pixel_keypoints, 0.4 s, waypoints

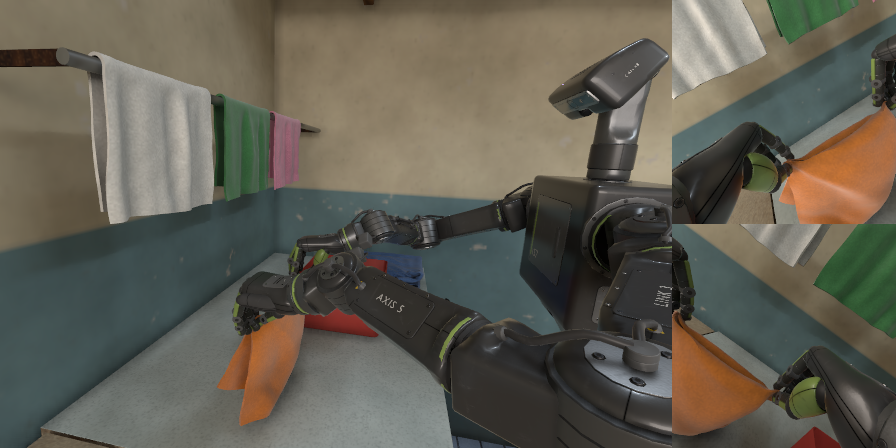R -93 126 779, -49 86 14, -87 -49 -2, 0, tips 17 37 125, 22 52 126, 3 48 126, -13 47 121, -28 49 109. L -134 167 579, -36 77 53, 82 53 -21, 0, tips 15 -45 122, 24 -60 127, 4 -42 122, -12 -47 121, -28 -49 109. Base. Camera 487, 4 -98 -21

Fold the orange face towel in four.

R499533496480604496472597496t503537481i497476489m502489493r500500500l500500500 L463601495450678492439666495t505472484i495526489m501503498r500499500l500500500 B500500500
